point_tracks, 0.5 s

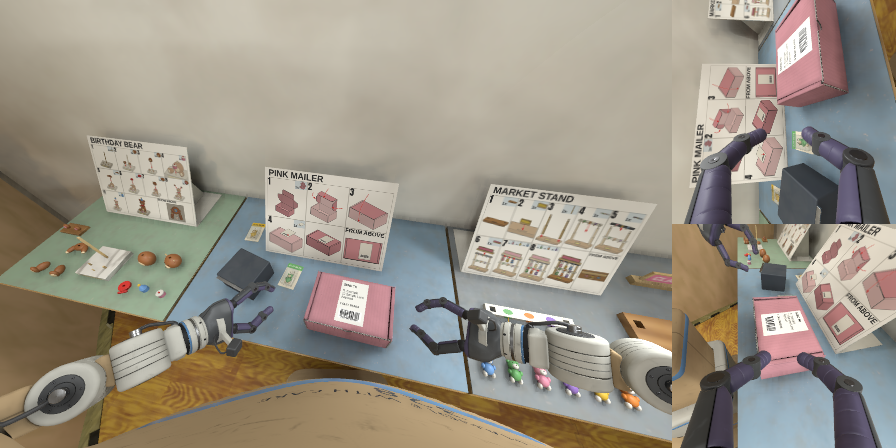R 184 209 491, -72 6 69, 45 -72 53, 30, tips 0 -23 146, 0 23 147. L -162 183 537, 62 -12 78, -13 96 25, 40, tips 0 29 146, 0 -28 147. Base. Camera 693, 0 -64 -76
0: (483.4, 333.7, 0.408)
1: (416.0, 329.1, 0.478)
2: (421.7, 307.7, 0.504)
3: (0.000, -0.023, 0.146)
4: (0.000, 0.023, 0.147)
10: (215.7, 322.7, 0.443)
11: (266.7, 310.1, 0.544)
12: (268.1, 288.2, 0.529)
13: (0.000, 0.029, 0.146)
14: (0.000, -0.028, 0.147)
base: (0.000, 0.000, 0.000)

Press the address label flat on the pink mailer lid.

0: (495.1, 335.6, 0.401)
1: (424.9, 330.6, 0.471)
2: (430.2, 308.6, 0.497)
10: (215.8, 322.6, 0.444)
11: (266.7, 310.0, 0.544)
12: (268.1, 288.1, 0.529)
13: (0.000, 0.029, 0.147)
